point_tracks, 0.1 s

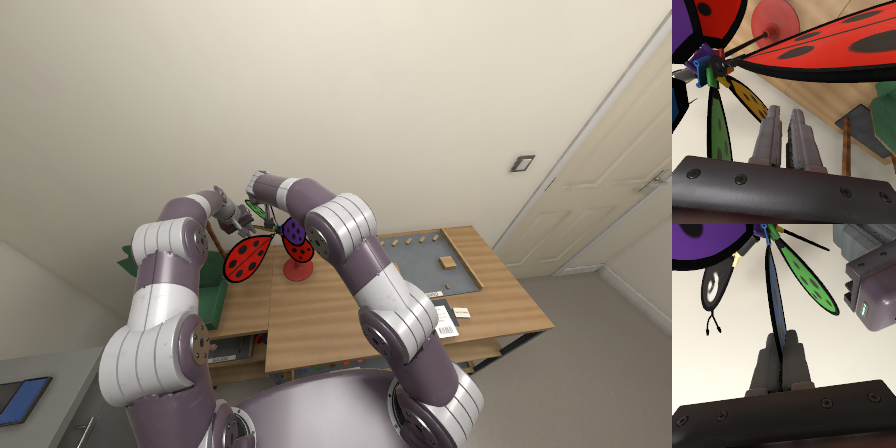R -226 -91 745, -24 -2 97, -93 28 -23, 7. L -315 25 820, 13 42 90, -85 51 -11, 12. Base. Camera 934, 0 -72 -69
0: (264.9, 191.6, 0.628)
1: (271.0, 194.7, 0.748)
2: (263.0, 196.7, 0.742)
10: (231.0, 215.1, 0.713)
11: (245.1, 232.1, 0.819)
12: (252.9, 227.7, 0.822)
base: (0.000, 0.000, 0.000)

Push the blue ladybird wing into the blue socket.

0: (265.5, 191.2, 0.628)
1: (270.6, 194.7, 0.747)
2: (264.5, 196.2, 0.742)
10: (231.3, 215.0, 0.713)
11: (245.4, 232.1, 0.819)
12: (253.2, 227.6, 0.822)
